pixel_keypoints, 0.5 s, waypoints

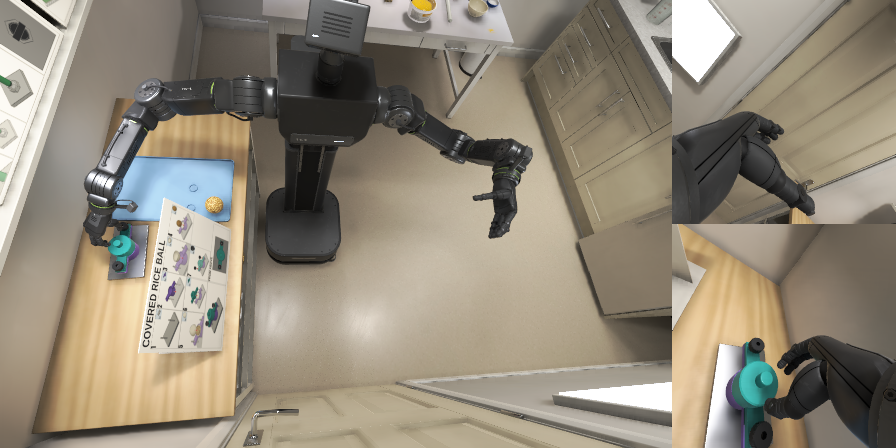R -698 36 995, -15 36 92, -50 78 -39, 41, tips 12 13 104, 20 66 105, 6 66 106, -9 34 55, -18 33 50. L 363 -20 765, -85 44 -29, -48 -88 6, 81, tips 13 10 103, 18 -89 104, 3 -89 105, -11 -90 102, -24 -88 86. Base. Camera 1161, 15 -37 -92

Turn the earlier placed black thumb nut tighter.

R252526477276528480273560479t500500500i500500500m500501500r500500500l500500499 L683455500639459500660514500
